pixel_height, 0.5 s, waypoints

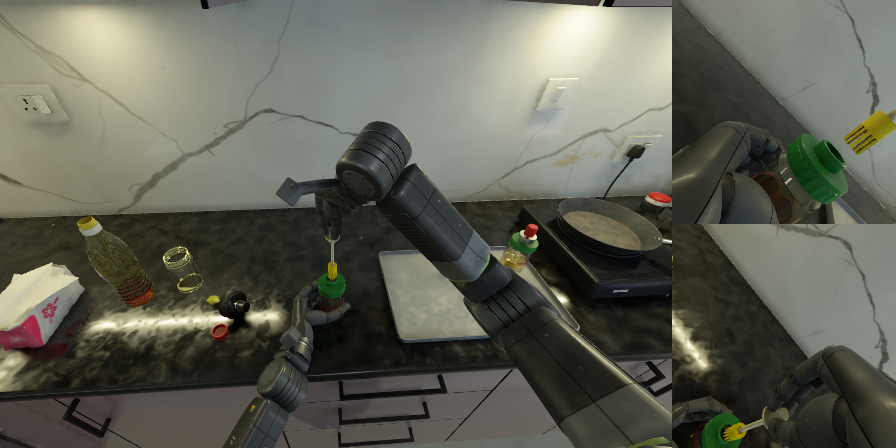R -8 350 398, 1 100 3, -39 -3 92, 4, tips 14 36 124, 24 53 125, 6 57 126, -11 43 56, -22 42 51. L -7 562 404, 78 13 61, 62 -1 -79, 71, tips 15 -4 124, 21 -90 126, 4 -90 125, -13 -90 122, -27 -90 109. Base. Head -3 40. Camera 624, 0 64 77, 100 0 0

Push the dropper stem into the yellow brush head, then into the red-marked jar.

R329231270500500501496t501517494i498492497m499492496r500500500l500500500 L332294063501500501499t500500500i500499500m500500500r500500500l499499500 B500500500 E501499
